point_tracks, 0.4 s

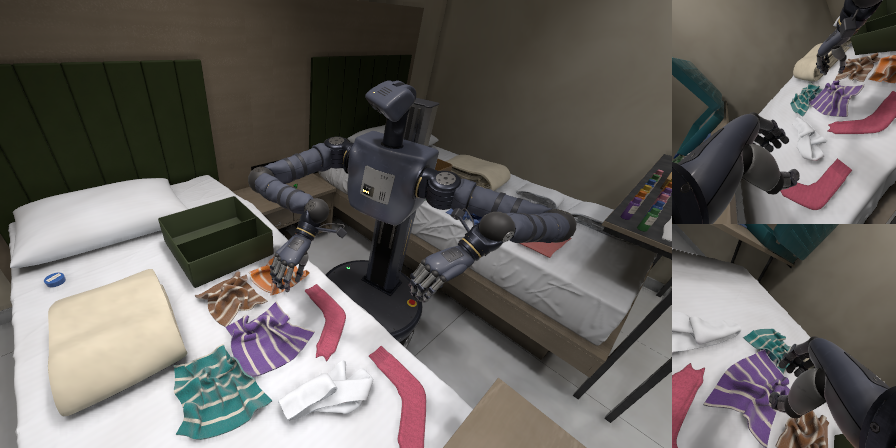R -128 170 915, -17 90 40, -49 28 -82, 40, tips 15 19 124, 21 74 125, 4 74 125, -12 75 122, -28 77 109. L 219 161 782, -24 84 49, 91 2 42, 43, tips 15 -18 124, 21 -75 126, 4 -76 125, -13 -76 122, -27 -78 110. Base. Camera 1437, 7 -83 -56
0: (295.8, 245.7, 0.867)
1: (297.0, 277.4, 0.940)
2: (284.5, 286.3, 0.890)
3: (0.015, 0.019, 0.124)
4: (0.021, 0.074, 0.125)
5: (0.004, 0.074, 0.125)
6: (-0.012, 0.075, 0.122)
7: (-0.028, 0.077, 0.109)
10: (443.3, 249.5, 0.723)
11: (433.2, 287.0, 0.795)
12: (413.2, 288.8, 0.769)
13: (0.015, -0.018, 0.124)
14: (0.021, -0.075, 0.126)
15: (0.004, -0.076, 0.125)
16: (-0.013, -0.076, 0.122)
17: (-0.027, -0.078, 0.110)
base: (0.000, 0.000, 0.000)

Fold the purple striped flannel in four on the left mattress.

0: (286.6, 235.8, 0.901)
1: (289.7, 266.0, 0.977)
2: (276.3, 274.2, 0.931)
4: (0.021, 0.075, 0.125)
5: (0.004, 0.075, 0.125)
6: (-0.012, 0.074, 0.122)
10: (405.9, 257.2, 0.753)
11: (401.0, 292.4, 0.826)
12: (380.4, 294.6, 0.802)
17: (-0.028, -0.077, 0.109)
